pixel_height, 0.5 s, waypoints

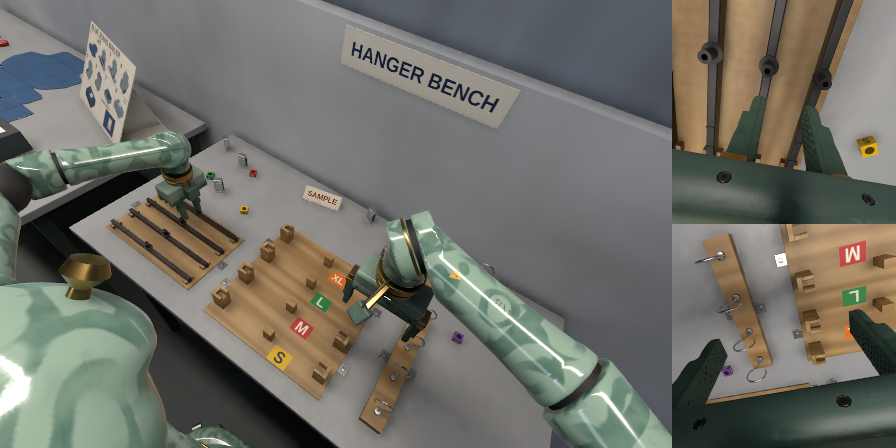R 142 501 222, 0 100 0, -84 0 54, 110. L -315 677 572, 0 100 0, 54 0 84, 32. Base. Camera 751, 11 76 64, 99 -14 0

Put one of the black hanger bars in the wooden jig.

R376313250 L190210074 B531501501
